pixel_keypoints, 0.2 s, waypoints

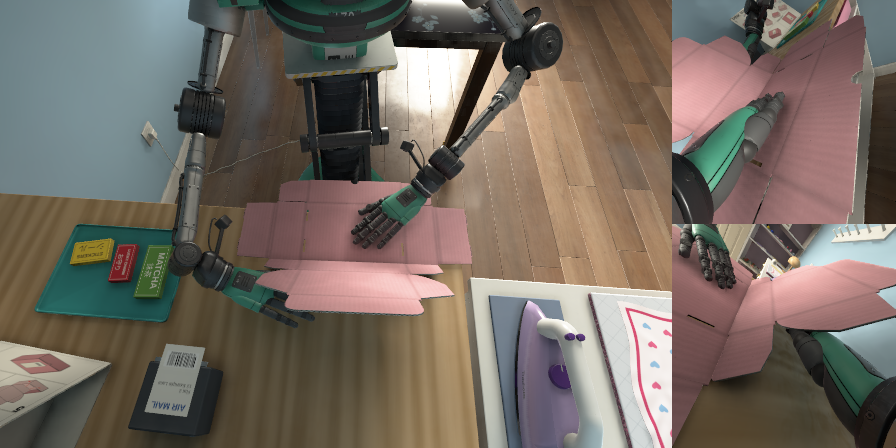R -119 164 757, 35 53 77, 89 6 -45, 29, tips 54 104 76, 26 144 97, 4 153 102, -18 145 97, -39 121 88. L 122 5 893, -19 59 78, 79 -38 48, 32, tips 55 -104 75, 27 -146 94, 4 -155 99, -18 -146 96, -40 -121 88. Base. Camera 1551, -2 -47 -88

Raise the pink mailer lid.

R416559482438590485455593491t503500498i500500500m500500500r500500501l499502497 L560459507552498505542506515i500500501m499510511r501504504l499498496 B500500500
